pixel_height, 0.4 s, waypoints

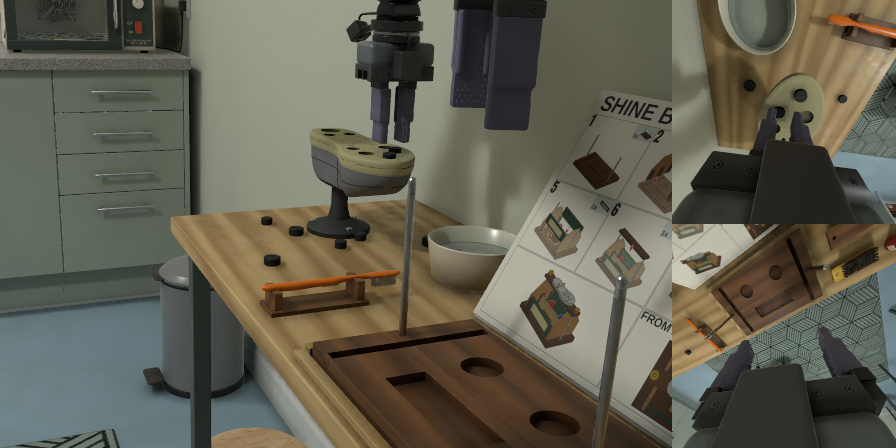R 113 76 589, 0 100 0, 8 0 -100, 94. L 83 190 1101, 0 100 0, -92 0 -40, 23. Base. Camera 367, 1 28 96, 100 -4 0

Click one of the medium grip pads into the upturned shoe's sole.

R485101291 L341131180500500500513 B500500500
